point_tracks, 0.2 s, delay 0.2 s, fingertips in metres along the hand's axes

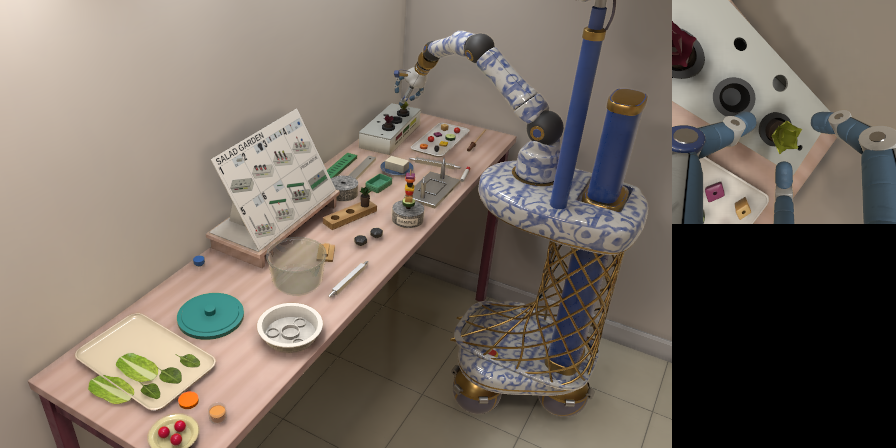R 272 -510 2707, -36 54 76, 28 -72 64, 58, tips 0 -37 147, 32 18 146, -32 19 146. Base. Camera 2074, 0 -84 -55
0: (416.4, 74.7, 2.615)
1: (400.7, 101.6, 2.682)
2: (404.9, 89.9, 2.732)
3 thumb: (0.000, -0.037, 0.147)
4 index: (0.032, 0.018, 0.146)
5 middle: (-0.032, 0.019, 0.146)
base: (0.000, 0.000, 0.000)

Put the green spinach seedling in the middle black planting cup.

0: (414.5, 81.3, 2.524)
1: (398.6, 110.5, 2.578)
2: (397.7, 97.8, 2.630)
3 thumb: (0.000, -0.037, 0.146)
